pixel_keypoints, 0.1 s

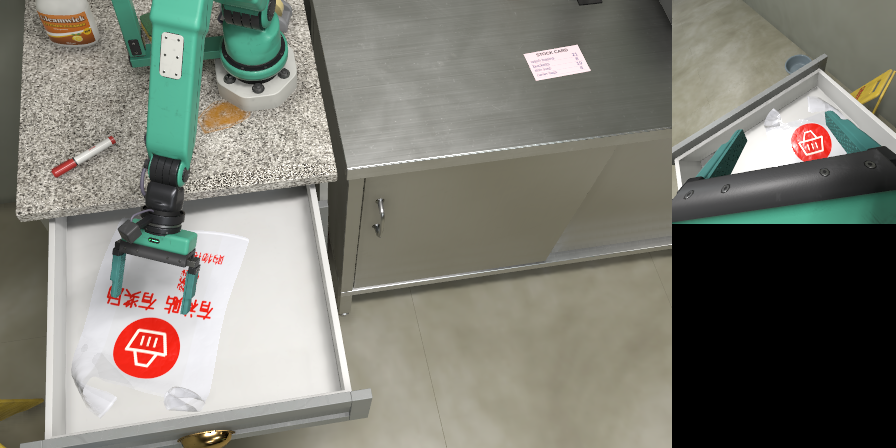R -304 121 1213, -19 95 26, -97 -22 9, 109. Camera 1374, 2 -48 -88

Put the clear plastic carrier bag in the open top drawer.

R325504498354621498277592498
